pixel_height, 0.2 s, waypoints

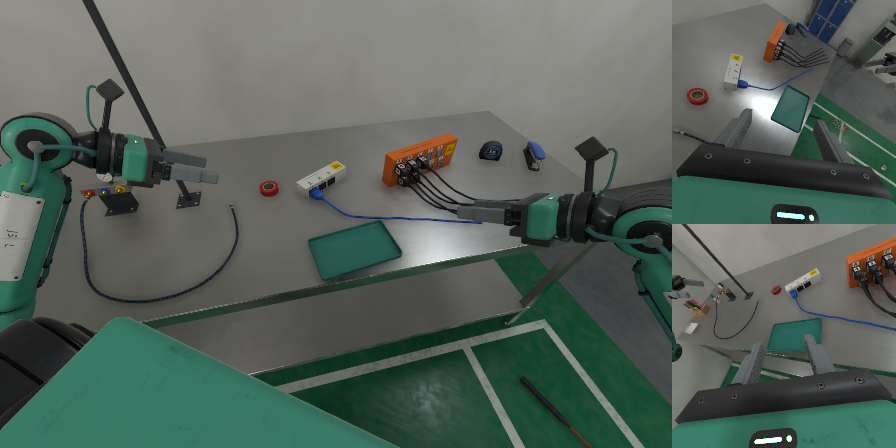R 240 333 352, -66 46 60, 75 31 58, 56. L -245 305 431, 77 50 40, 55 -20 -81, 85. Camera 608, 0 72 69, 100 0 0

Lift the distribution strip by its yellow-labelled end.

R453204265500493493500 L228159289500498506500
